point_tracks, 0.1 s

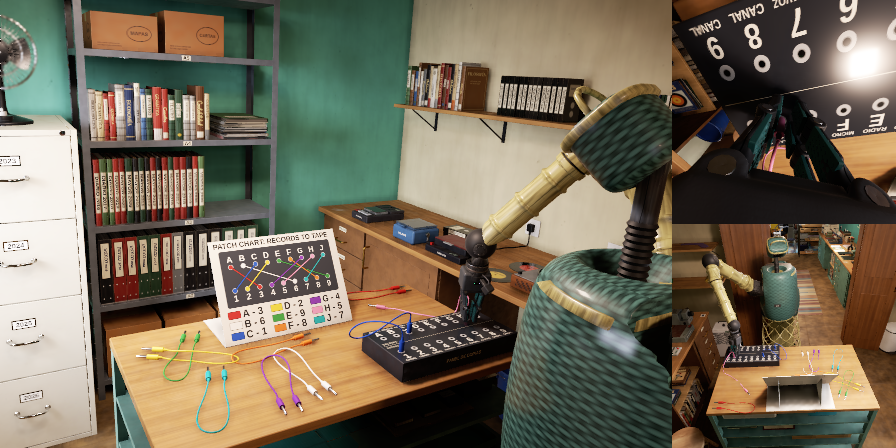R 396 264 1657, -4 91 42, -100 -4 -2, 16. Camera 1575, 5 -96 -26
0: (474.0, 276.9, 1.607)
1: (474.1, 312.0, 1.658)
2: (462.1, 311.5, 1.657)

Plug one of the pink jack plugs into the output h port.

0: (473.8, 277.0, 1.607)
1: (475.2, 312.1, 1.658)
2: (460.6, 311.6, 1.657)
